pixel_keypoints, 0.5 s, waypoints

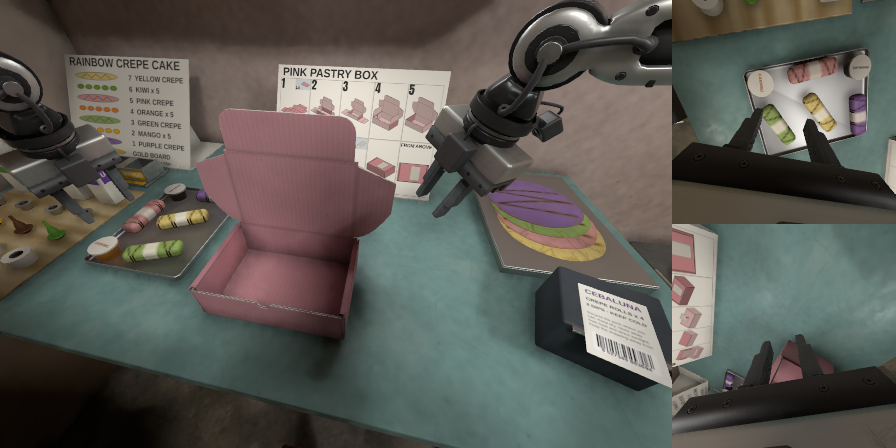R 149 -38 388, -22 57 79, 44 78 -45, 32. L -400 -35 444, -10 61 79, 58 -61 54, 57. Base. Camera 389, 0 -75 -66

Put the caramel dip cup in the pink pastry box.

R649361501 L220435562280481561220531511 B500500500
